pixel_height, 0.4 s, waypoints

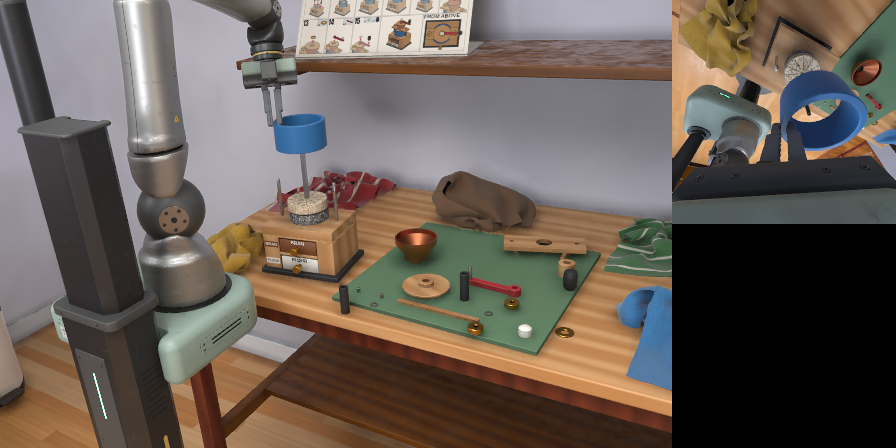R -153 309 1312, 3 94 -35, 100 0 9, 8. Base. Camera 649, -3 39 92, 100 8 0

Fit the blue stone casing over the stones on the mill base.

R279164243499500500492 B500500500
